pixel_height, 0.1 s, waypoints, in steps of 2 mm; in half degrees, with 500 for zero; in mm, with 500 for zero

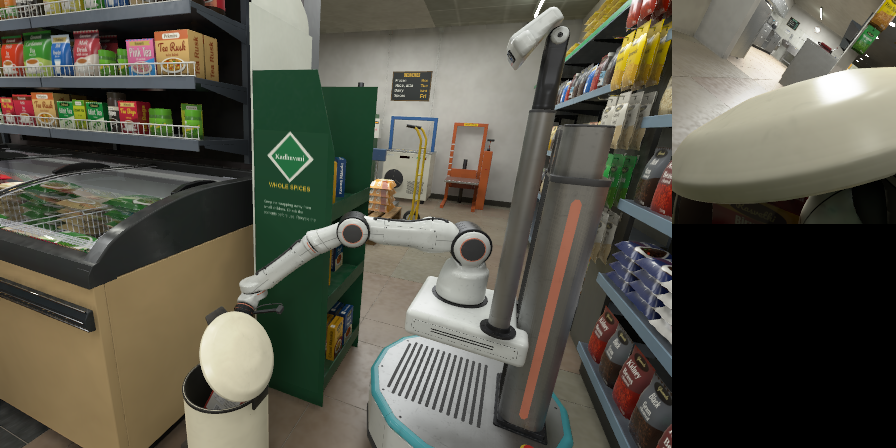R -286 749 853, -6 94 -34, -24 -34 -91, 31, tips 22 39 176, 34 93 177, 9 90 177, -14 61 79, -31 60 72. Camera 1093, 1 28 96, 100 -5 0

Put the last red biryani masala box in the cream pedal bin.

R228378172500500500485t501513496i499494498m500494498r500500500l501500501
